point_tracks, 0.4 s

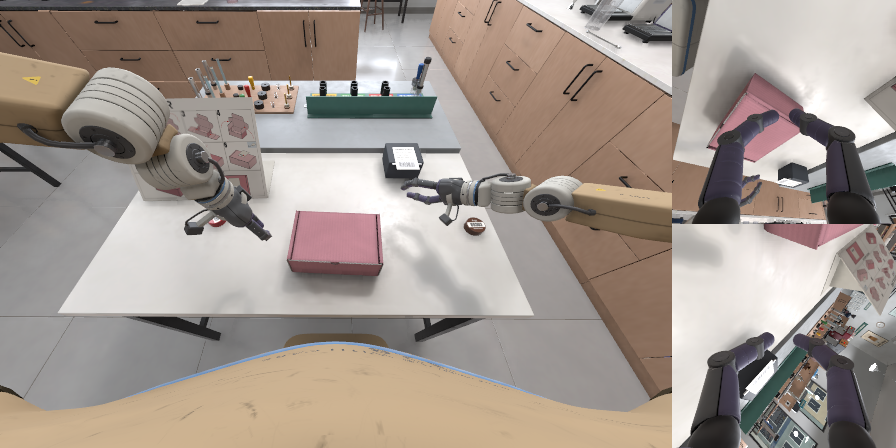R 210 -94 647, -68 -13 72, -61 -43 -66, 22, tips 0 -20 146, 0 19 147. L -170 11 516, 20 40 89, -64 -64 43, 11, tips 0 14 146, 0 -14 146. Base. Head 0 56. Camera 592, 0 -56 -83
0: (451.6, 191.7, 0.561)
1: (410.5, 194.0, 0.661)
2: (404.8, 186.4, 0.633)
3: (0.000, -0.020, 0.146)
4: (0.000, 0.019, 0.147)
10: (228.6, 202.5, 0.409)
11: (257.8, 223.3, 0.523)
12: (264.5, 232.1, 0.509)
13: (0.000, 0.014, 0.146)
14: (0.000, -0.014, 0.146)
base: (0.000, 0.000, 0.000)
head: (0.002, 0.976)

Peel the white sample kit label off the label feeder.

0: (444.3, 190.7, 0.619)
1: (409.3, 183.8, 0.716)
2: (409.5, 172.0, 0.690)
3: (0.000, -0.019, 0.146)
10: (228.6, 202.6, 0.409)
11: (257.6, 223.1, 0.523)
12: (264.7, 232.4, 0.509)
13: (0.000, 0.015, 0.146)
head: (0.002, 0.975)
